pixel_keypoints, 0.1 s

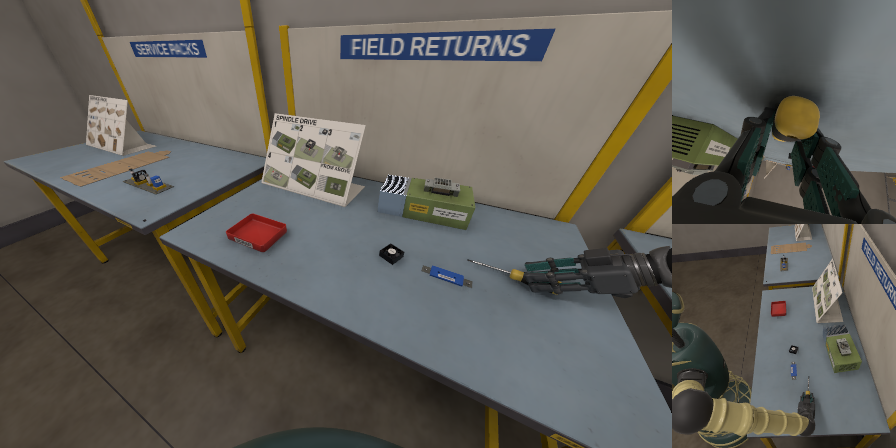R 493 128 575, -63 25 74, -58 48 -66, 31. Base. Camera 476, 0 -81 -59

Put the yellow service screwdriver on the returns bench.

R770569502699562519697594485
